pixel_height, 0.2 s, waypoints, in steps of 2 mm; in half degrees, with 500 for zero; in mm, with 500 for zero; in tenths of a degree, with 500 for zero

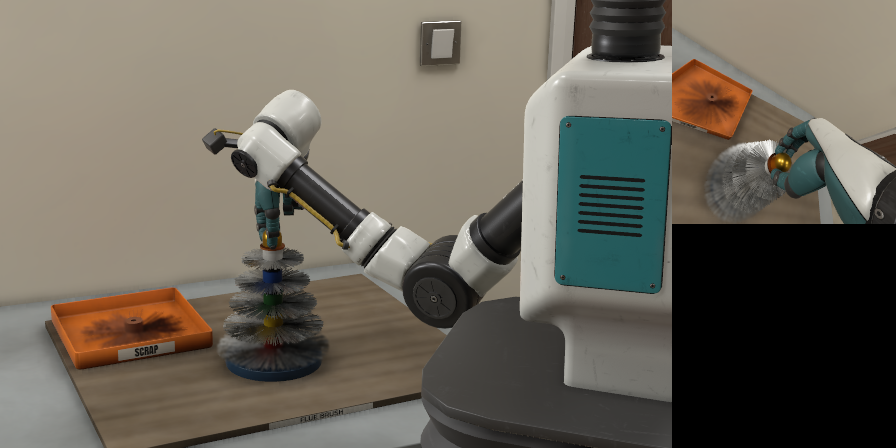R -96 490 1529, 0 100 0, -17 0 98, 20, tips 16 29 124, 25 64 125, 6 66 125, -10 43 56, -22 41 51. Base. Camera 1468, 0 29 96, 100 0 0

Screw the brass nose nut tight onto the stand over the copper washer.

R271235489500483500507t500496500i500504500m500504500r500500500l500500500 B500500500
